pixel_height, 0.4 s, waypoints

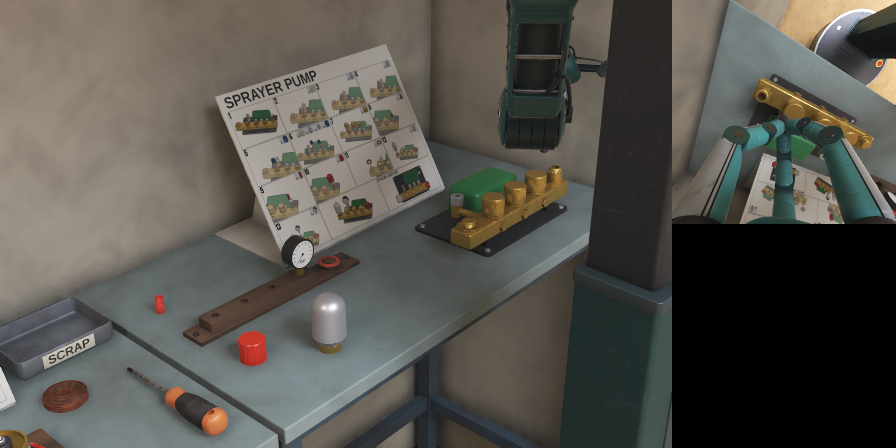R 350 552 1486, -1 100 -1, -72 -1 -69, 2, tips 0 -8 152, 9 5 152, -9 5 152. Base. Camera 707, -1 44 90, 100 3 0

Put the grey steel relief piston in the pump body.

R556129149501504499498t500508496i490494494m510493494 B500500500
